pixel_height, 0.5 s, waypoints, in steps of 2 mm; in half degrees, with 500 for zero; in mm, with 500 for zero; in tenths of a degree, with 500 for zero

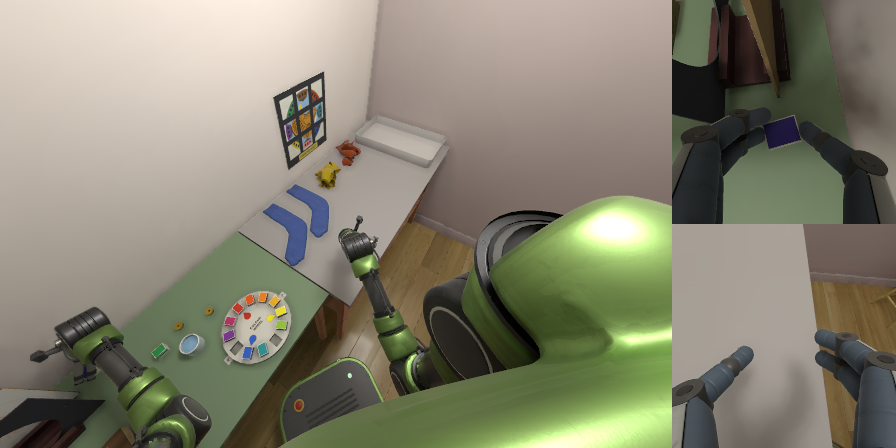R 113 729 499, 49 71 51, 83 -19 -52, 60, tips 0 -39 146, 12 38 147, -12 38 147. L -727 772 63, -31 79 -53, -72 17 67, 28, tips 0 23 145, 12 -21 145, -12 -24 147. Base. Camera 1610, 0 79 61, 100 0 0

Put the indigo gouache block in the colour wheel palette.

R363237441500500500499t500500500i500500499m500500500 L115352438495548489485t500496499i500500501m500505499 B500500500
